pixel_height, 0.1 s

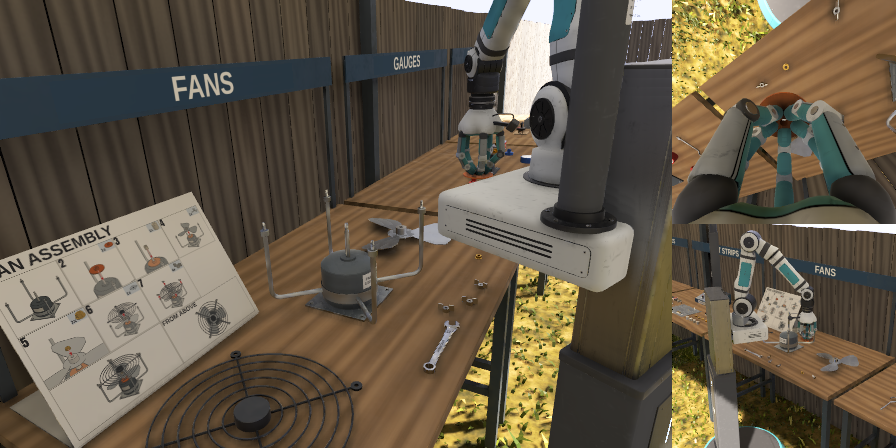R 342 288 1116, 0 100 0, -90 0 43, 16, tips 0 -16 146, 14 -5 145, 10 13 146, -9 13 145, -15 -5 146. Base. Camera 526, -2 35 94, 100 6 0

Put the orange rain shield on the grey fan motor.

R461171238499500501485t500511494i487505492m492487491r508487492l515506491 B500500500
